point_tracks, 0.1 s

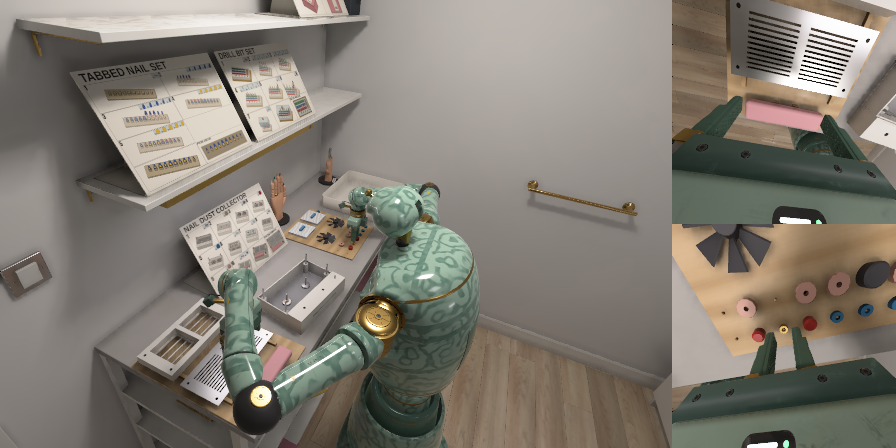R 84 60 1606, -7 84 55, 42 -47 77, 23. L -253 321 971, -8 84 54, 43 -47 78, 110. Base. Camera 971, 7 -83 -55
0: (356.3, 213.6, 1.540)
1: (351.8, 238.6, 1.589)
2: (355.5, 233.9, 1.622)
10: (239.5, 309.7, 0.906)
11: (256.7, 324.2, 1.022)
12: (226.8, 358.7, 0.921)
base: (0.000, 0.000, 0.000)

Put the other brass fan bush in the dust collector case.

0: (355.9, 216.2, 1.548)
1: (351.5, 241.0, 1.597)
2: (355.1, 236.2, 1.630)
10: (239.4, 309.6, 0.906)
11: (256.7, 324.2, 1.022)
12: (226.8, 358.7, 0.921)
